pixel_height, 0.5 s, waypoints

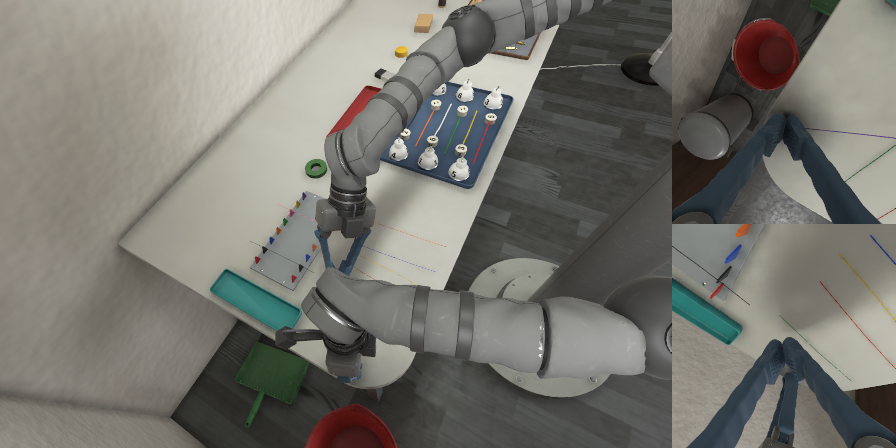R -73 628 283, -20 86 -47, 90 35 26, 0. L -52 676 120, -2 99 -14, 13 14 98, 0. Camera 688, -10 84 54, 99 12 0

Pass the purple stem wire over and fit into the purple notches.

R336267083495493503500 L366352066511519513515
